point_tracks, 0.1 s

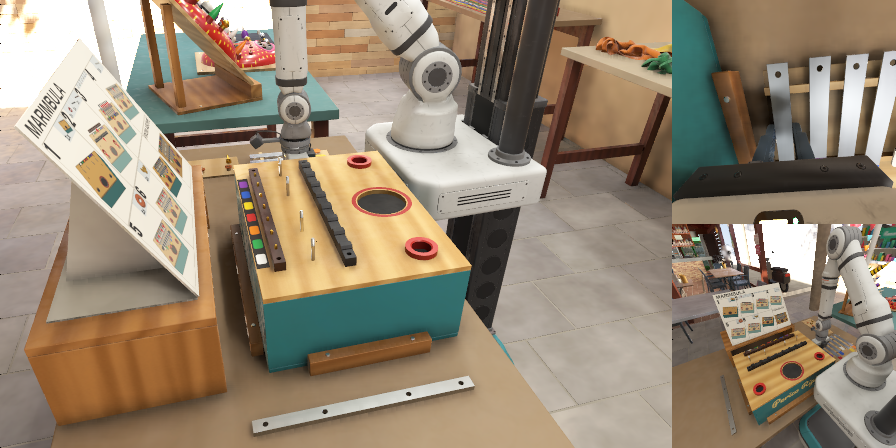R -95 -70 1209, -2 85 53, -24 -52 82, 23. Base. Camera 609, 1 -85 -53
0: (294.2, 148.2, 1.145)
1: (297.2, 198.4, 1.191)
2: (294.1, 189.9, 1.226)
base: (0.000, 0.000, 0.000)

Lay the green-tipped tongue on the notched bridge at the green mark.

0: (294.1, 144.2, 1.140)
1: (296.2, 192.5, 1.195)
2: (294.8, 188.6, 1.212)
